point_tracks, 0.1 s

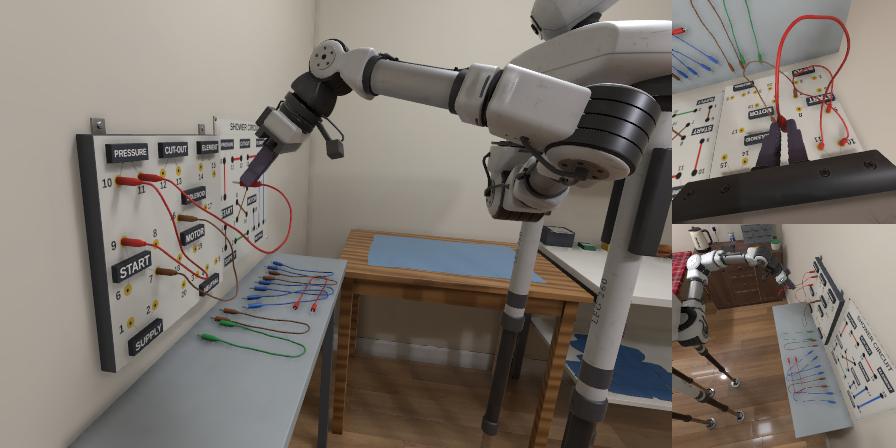R -145 -80 631, -65 72 26, -14 23 -96, 10. Base. Camera 1247, 6 -97 -24
0: (293.4, 120.3, 0.599)
1: (252.9, 175.1, 0.645)
2: (246.4, 177.0, 0.616)
base: (0.000, 0.000, 0.000)

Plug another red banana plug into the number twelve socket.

0: (258.0, 117.3, 0.606)
1: (218.8, 171.9, 0.647)
2: (213.6, 172.9, 0.628)
